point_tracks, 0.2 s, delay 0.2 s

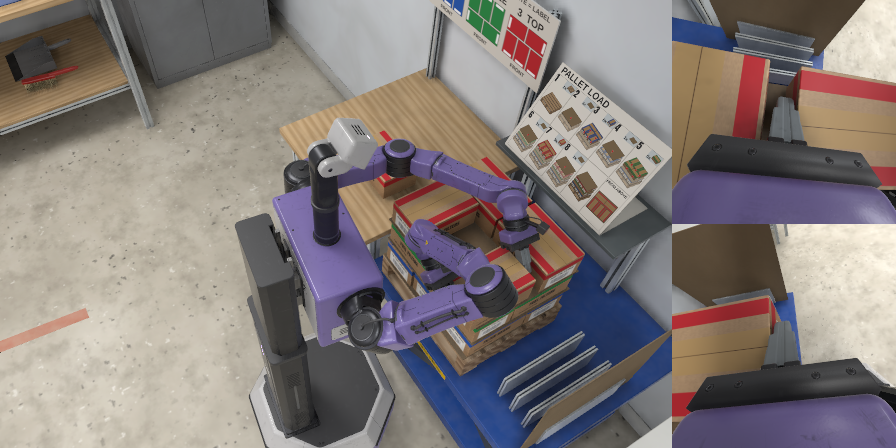R 322 217 1641, 46 88 10, -84 46 -27, 0. L 522 122 1711, 26 92 29, -89 34 -30, 0. Base. Camera 1705, -2 -60 -80
0: (436.5, 265.3, 1.629)
1: (459.5, 303.2, 1.644)
2: (453.5, 307.0, 1.638)
10: (516.6, 227.2, 1.676)
11: (521.3, 268.6, 1.708)
12: (527.0, 265.9, 1.714)
base: (0.000, 0.000, 0.000)

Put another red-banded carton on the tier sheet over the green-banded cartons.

0: (437.9, 265.3, 1.631)
1: (460.9, 303.1, 1.645)
2: (454.9, 306.9, 1.640)
10: (523.9, 217.3, 1.647)
11: (528.2, 259.6, 1.679)
12: (534.2, 256.9, 1.685)
